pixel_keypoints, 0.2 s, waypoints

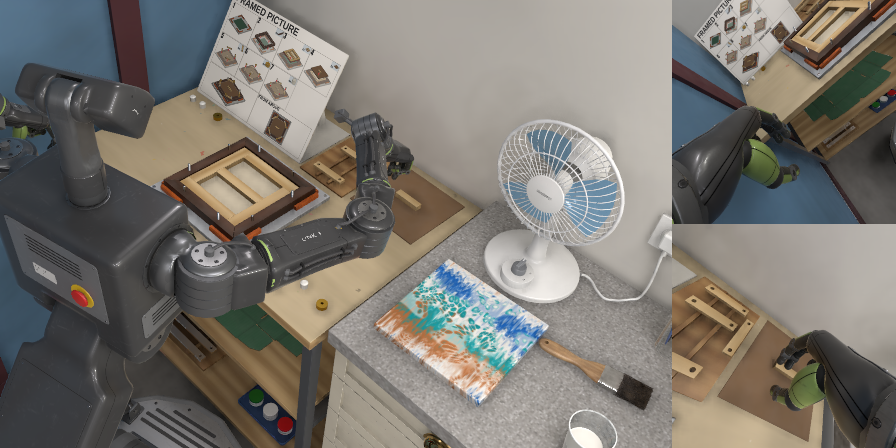R 119 -112 1714, -8 71 70, 71 -45 54, 31, tips 15 24 124, 23 70 125, 6 70 125, -10 40 66, -21 39 60. L -671 -162 1623, -8 71 69, -78 39 -49, 41, tips 15 -19 125, 23 -74 125, 6 -75 126, -10 -40 66, -21 -39 59. Base. Camera 1191, 8 -71 -70

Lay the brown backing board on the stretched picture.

R573379509558445508574430509t500500500i500500500m500500500r500500500l500500500 L193327500191400499219384501t500500500i500500500m500500500r500500500l500500500 B500500500
